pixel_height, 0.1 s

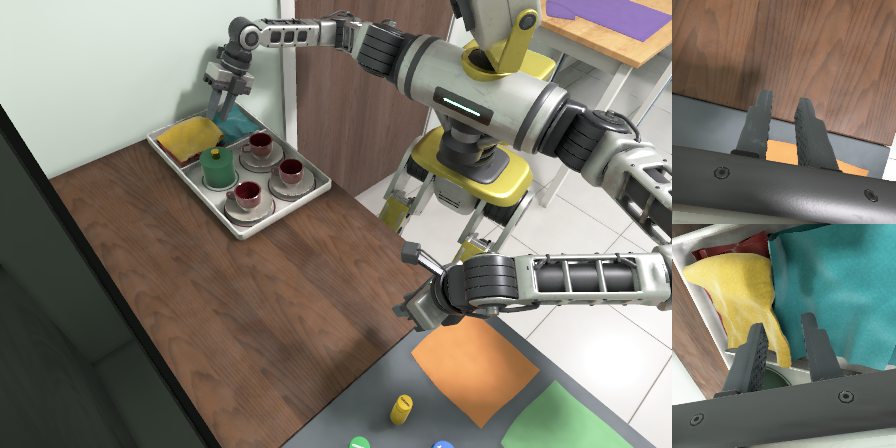R -264 690 932, -38 86 -35, 63 51 58, 30. L 151 651 379, -33 88 33, 71 0 70, 21. Base. Camera 750, 4 76 65, 100 -5 0

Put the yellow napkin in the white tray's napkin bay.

R216110073510500490503 L405304100 B500500500
